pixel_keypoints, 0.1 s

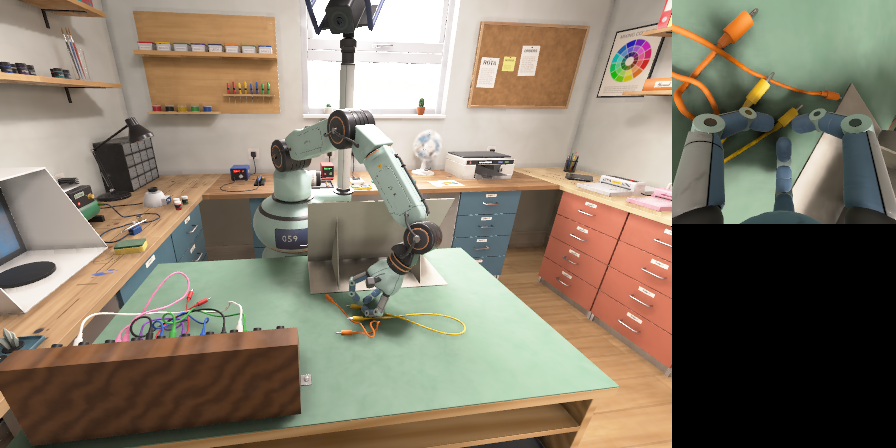R 66 214 808, -54 73 41, -24 -61 76, 22, tips 0 -21 133, 16 9 133, -16 9 132. Base. Camera 1339, 1 -93 -38

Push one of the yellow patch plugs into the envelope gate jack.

R552561498529616500524601492t500502499i501500500m500500500
